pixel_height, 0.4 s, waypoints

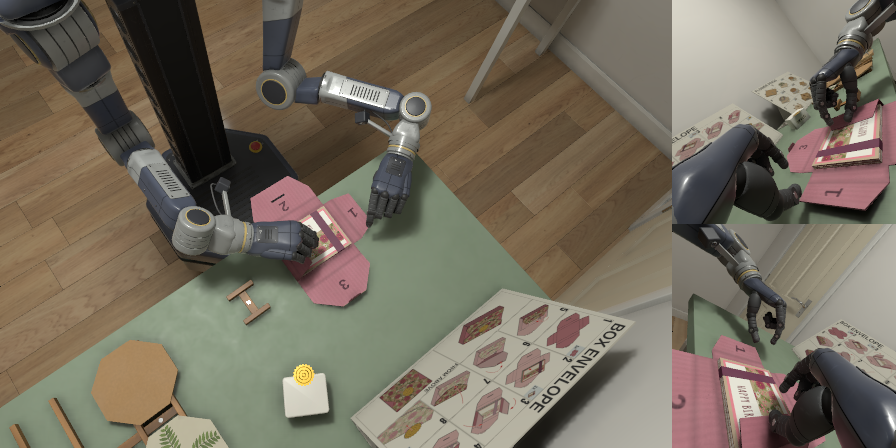R 15 950 337, 51 86 1, 86 -51 3, 13, tips 15 28 123, 15 68 125, 6 44 75, -10 41 66, -21 39 59. L 154 935 401, -19 82 -55, 25 58 78, 12, tips 19 -28 124, 15 -68 125, 6 -43 74, -10 -40 66, -22 -39 60. Base. Camera 985, 8 92 38, 100 -8 0

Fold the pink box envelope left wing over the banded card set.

R303246024500500501525t495476502i500500501m500500501r500500500l500500500 L372218029500499499501t497502500i500500500m500500500r500500500l500500500 B500500500
